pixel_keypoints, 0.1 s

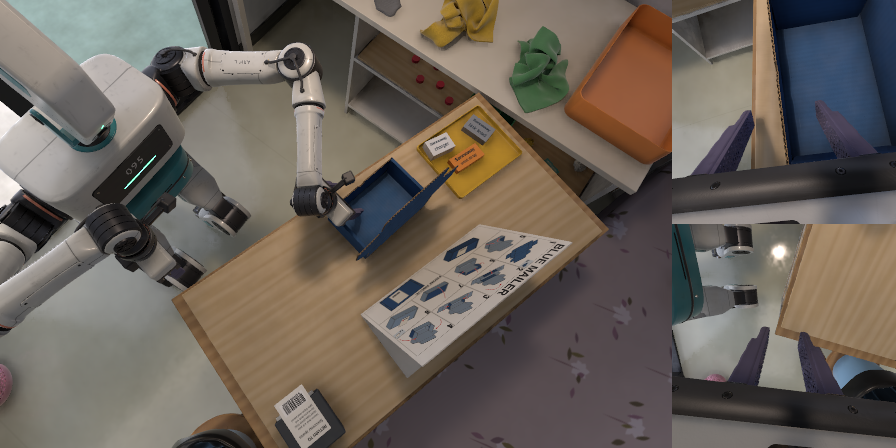R -350 85 884, -5 30 95, 71 68 -18, 40. L 28 -66 1132, 33 -7 94, 68 71 -18, 85. Base. Camera 1113, 5 -30 -95

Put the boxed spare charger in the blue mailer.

R313538500 L487463454517484458490441459 B500500500
